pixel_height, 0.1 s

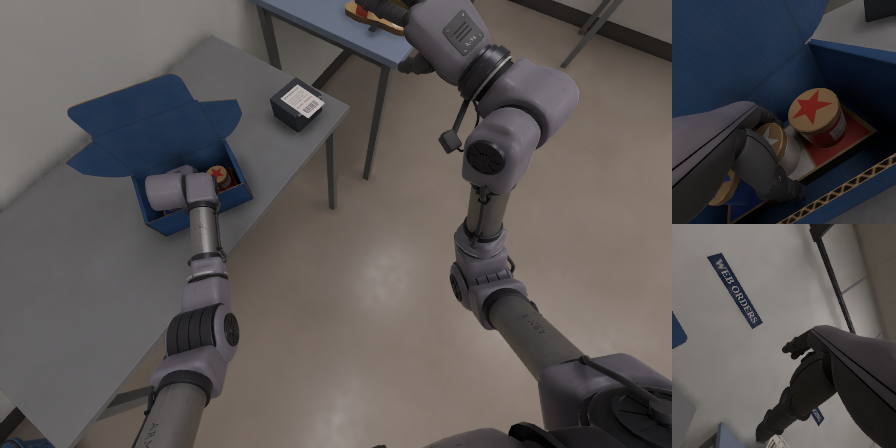R 74 286 404, -46 48 75, -56 -81 18, 96, tips 15 -12 123, 26 105 124, 5 106 125, -16 106 122, -40 102 103. L -386 734 381, -1 100 -1, 44 0 -90, 72, tips 15 -4 125, 25 -91 125, 5 -91 125, -15 -91 122, -36 -86 110. Base. Camera 758, 0 93 36, 100 0 0

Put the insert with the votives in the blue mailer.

R386032472 L199192023500500500502t500501500i500499500m500499500r500499500l500498500 B500500500
